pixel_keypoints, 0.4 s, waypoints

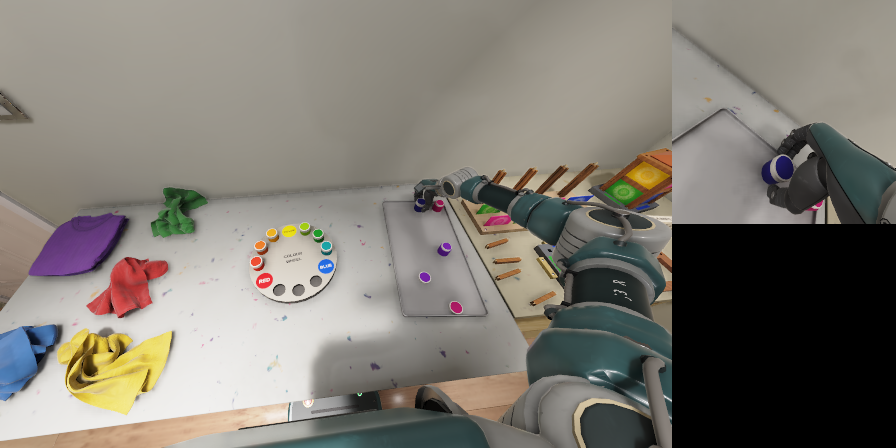R 318 -77 835, 1 60 80, -10 -79 60, 42, tips 15 18 124, 24 75 125, 6 75 125, -10 40 66, -21 39 60. Base. Camera 654, 0 -61 -79

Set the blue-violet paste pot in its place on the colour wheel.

R594432501585476506582462497t500504500i500491500m500495500r500500499l500500500 B500500500
